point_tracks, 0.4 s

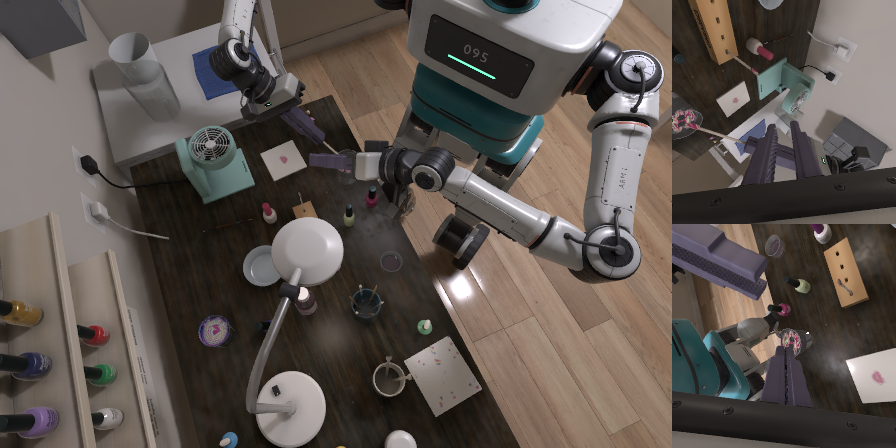R -42 -201 965, 61 42 67, -78 16 61, 1. L -34 -135 880, -78 -16 60, -62 16 -77, 20. Base. Camera 994, -4 -40 -91
0: (280.2, 104.0, 0.885)
1: (320.0, 134.6, 0.959)
2: (313.2, 137.2, 0.972)
10: (366.0, 162.8, 0.808)
11: (312.5, 159.1, 0.865)
12: (325.0, 158.3, 0.896)
base: (0.000, 0.000, 0.000)

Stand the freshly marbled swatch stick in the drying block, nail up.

0: (269.2, 104.7, 0.914)
1: (308.3, 144.9, 0.931)
2: (303.0, 149.4, 0.944)
10: (365.8, 162.7, 0.808)
11: (312.4, 159.1, 0.865)
12: (324.9, 158.3, 0.896)
